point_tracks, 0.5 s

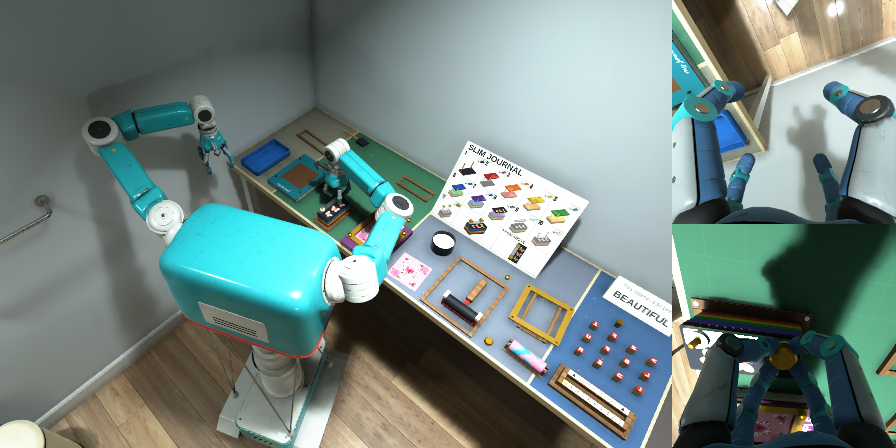R 6 -106 1542, 1 63 77, 99 -14 10, 17, tips 0 -16 121, 15 0 121, 0 14 120, -15 0 121. L -416 -220 1455, 0 64 77, -33 73 -60, 93, tips 0 53 123, 53 0 124, 0 -53 123, -54 0 123. Base. Camera 1194, -1 -63 -77
0: (336.3, 170.9, 1.450)
1: (331.6, 195.1, 1.540)
2: (341.4, 193.8, 1.544)
3: (0.000, -0.016, 0.121)
4: (0.015, 0.000, 0.121)
5: (0.000, 0.014, 0.120)
6: (-0.015, 0.000, 0.121)
10: (208.4, 132.9, 1.362)
11: (208.3, 170.9, 1.421)
12: (224.5, 150.3, 1.489)
13: (0.000, 0.053, 0.123)
14: (0.053, 0.000, 0.124)
15: (0.000, -0.053, 0.123)
16: (-0.054, 0.000, 0.123)
base: (0.000, 0.000, 0.000)

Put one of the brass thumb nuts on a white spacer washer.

0: (336.3, 171.3, 1.450)
1: (331.6, 192.7, 1.550)
2: (341.5, 196.9, 1.536)
3: (0.000, -0.018, 0.121)
4: (0.018, 0.000, 0.121)
5: (0.000, 0.017, 0.121)
6: (-0.017, 0.000, 0.121)
10: (208.4, 132.9, 1.363)
11: (208.3, 170.9, 1.421)
12: (224.5, 150.4, 1.489)
13: (0.000, 0.054, 0.123)
14: (0.054, 0.000, 0.124)
